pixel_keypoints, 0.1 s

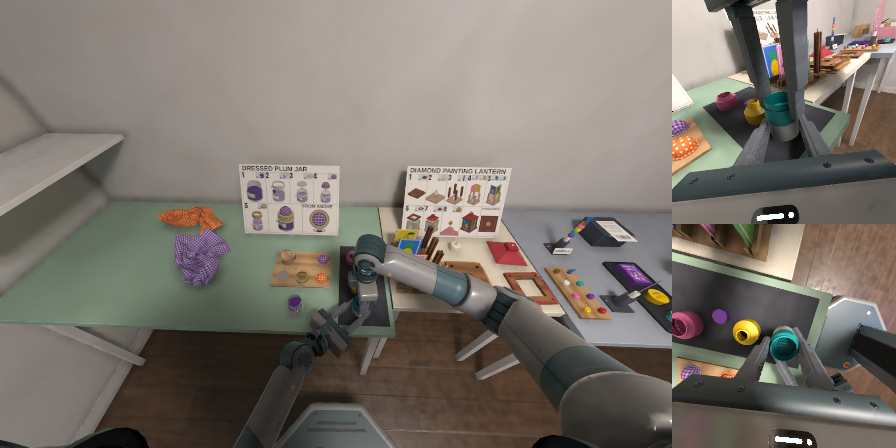R 80 250 721, 0 70 71, 5 71 -70, 52. L 80 280 749, 69 -25 68, 69 51 -51, 50. Base. Camera 747, 0 -71 -71

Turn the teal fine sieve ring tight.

R527585500522596506525634494 L498653499530632504516613497 B500500500
